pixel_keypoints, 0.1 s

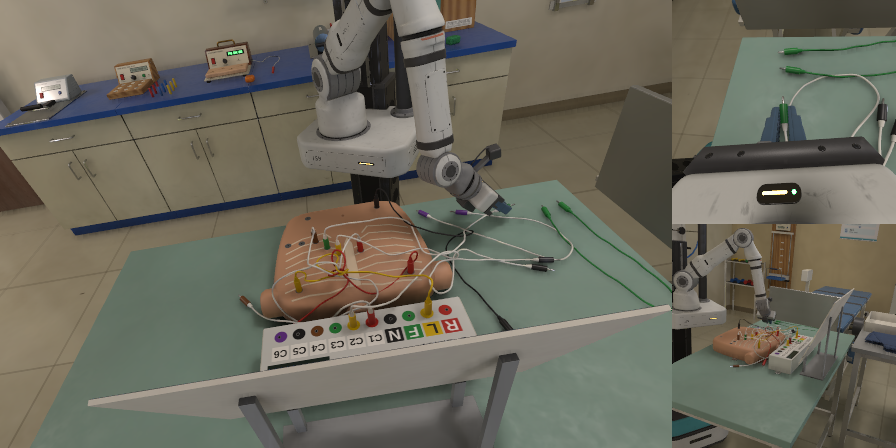R 390 -41 863, 81 33 49, 23 58 -78, 11. Base. Camera 1374, -14 -78 -62

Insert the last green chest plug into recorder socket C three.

R632413455663443453668449461 B500500500
